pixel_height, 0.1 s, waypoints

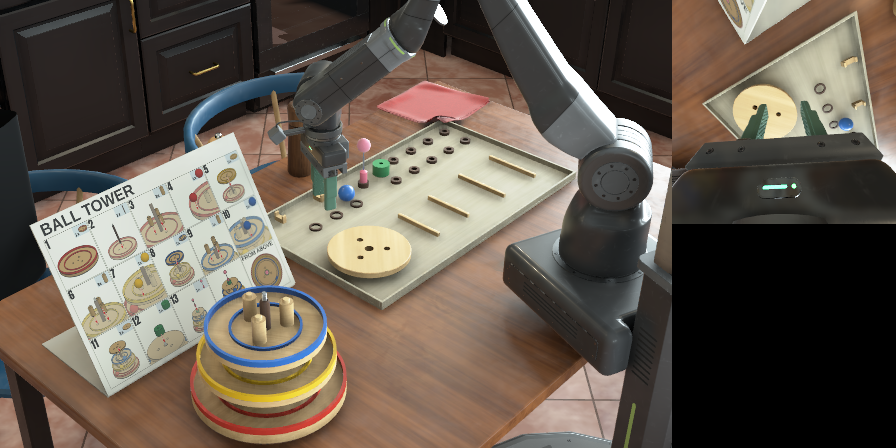R -28 1020 1657, 0 100 0, -40 0 92, 47. Base. Camera 1152, 0 55 84, 100 1 0

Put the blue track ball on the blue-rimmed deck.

R334181109500464501500 B500500500
